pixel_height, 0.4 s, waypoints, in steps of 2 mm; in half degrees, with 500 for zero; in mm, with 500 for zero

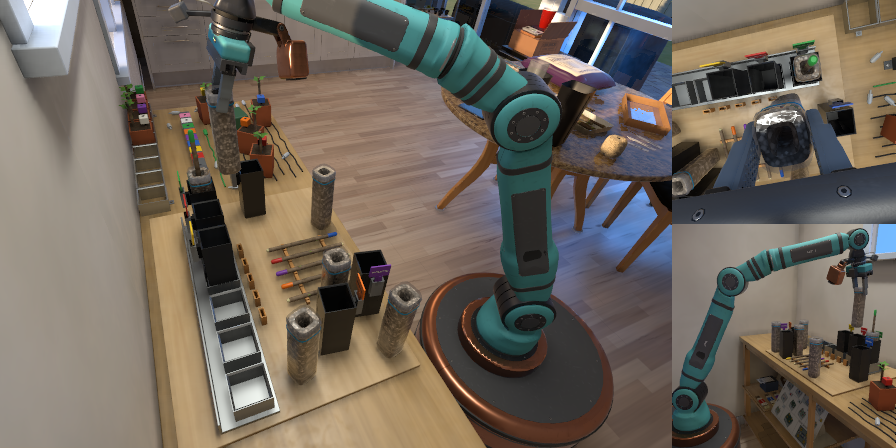R -198 334 704, -24 96 -12, -43 0 90, 41. Camera 1490, 5 67 74, 100 -8 0

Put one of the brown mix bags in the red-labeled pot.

R192128563500505501498
